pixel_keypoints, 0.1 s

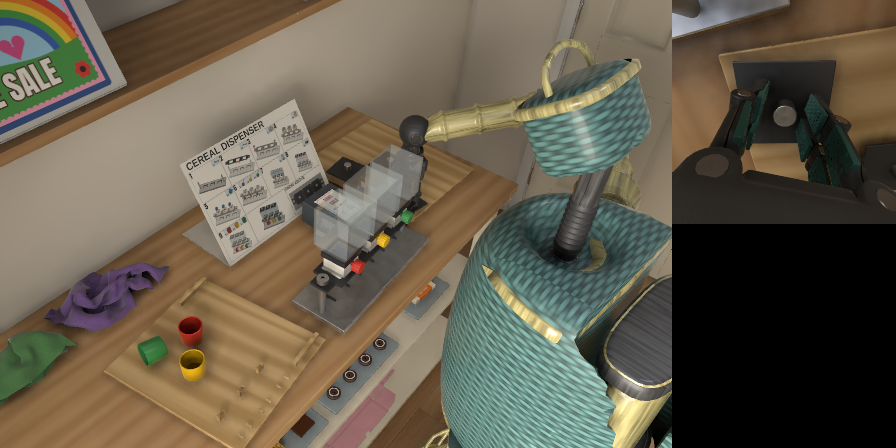R 204 -79 1863, -4 74 67, -41 -63 66, 42. Base. Camera 1229, 3 -74 -67

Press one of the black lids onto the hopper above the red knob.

R573410500569462507566455493 B500500500
